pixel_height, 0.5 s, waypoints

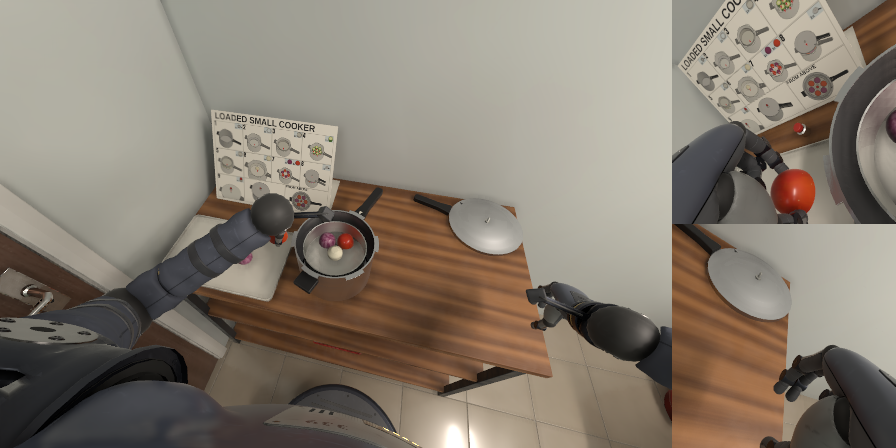R 451 595 203, 0 100 -1, 51 1 86, 42, tips 14 18 124, 24 75 126, 7 76 125, -10 40 66, -21 39 59. L -148 551 389, -17 98 -4, 19 0 -98, 23, tips 15 -21 124, 15 -72 125, 6 -45 63, -10 -42 56, -22 -42 51. Base. Camera 727, 0 80 61, 100 0 0

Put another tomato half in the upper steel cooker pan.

R537312132500500500499t500500500i500500500m500499500r500500500l500500500 L312229192500513499485t501489498i502510498m500501501r500501501l500500500 B500500500
